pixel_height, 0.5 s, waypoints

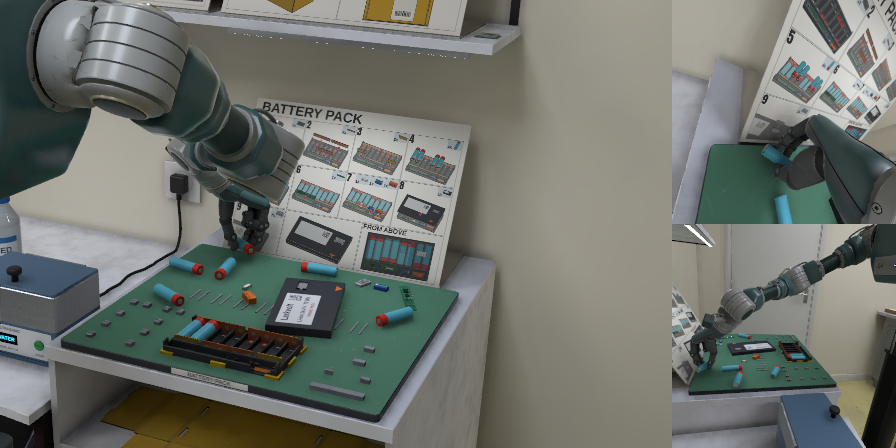R -143 634 1620, 0 100 -1, 78 0 63, 13, tips 15 32 124, 23 61 126, 6 60 125, -10 40 58, -21 40 53. Base. Camera 677, 2 34 94, 100 -4 0

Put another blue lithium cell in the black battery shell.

R242244071498441498487t502515495i499492497m500493497r500500500l500500500 B500500500
